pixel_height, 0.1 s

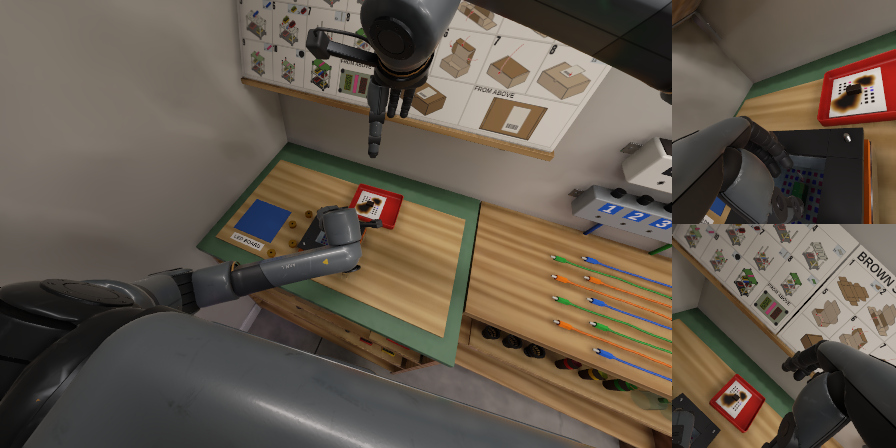R 77 259 377, 0 100 0, 27 0 96, 96, tips 17 -13 122, 29 106 123, 6 107 125, -18 107 121. L -4 619 389, 1 100 0, 31 0 -95, 33, tips 17 -22 124, 26 -70 125, 6 -71 125, -14 -42 57. Base. Head 16 56. Camera 712, 0 83 56, 100 0 0

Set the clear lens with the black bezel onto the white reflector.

R379127453 L334230102500500499502t500500500i500498500m500499500r500501500 B500500500
